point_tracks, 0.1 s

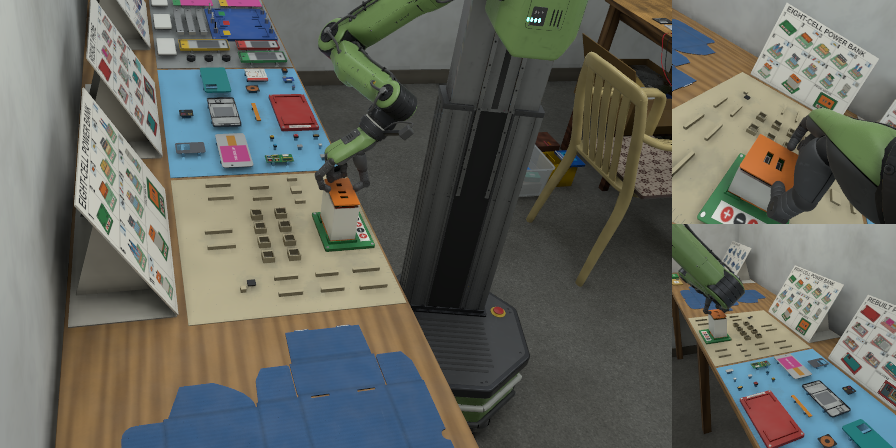R 12 -69 1484, -8 87 48, -96 6 -26, 31, tips 16 16 110, 15 78 111, 6 45 63, -10 44 55. Base. Camera 922, 10 -80 -59
0: (345.5, 138.3, 1.427)
1: (352.0, 190.0, 1.491)
2: (329.1, 191.1, 1.478)
3: (0.016, 0.016, 0.110)
4: (0.015, 0.078, 0.111)
5: (0.006, 0.045, 0.063)
6: (-0.010, 0.044, 0.055)
base: (0.000, 0.000, 0.000)

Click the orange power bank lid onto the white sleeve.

0: (344.9, 140.9, 1.430)
1: (348.2, 192.5, 1.493)
2: (332.2, 193.3, 1.483)
3: (0.017, 0.032, 0.106)
4: (0.019, 0.062, 0.106)
5: (0.006, 0.045, 0.064)
6: (-0.010, 0.043, 0.056)
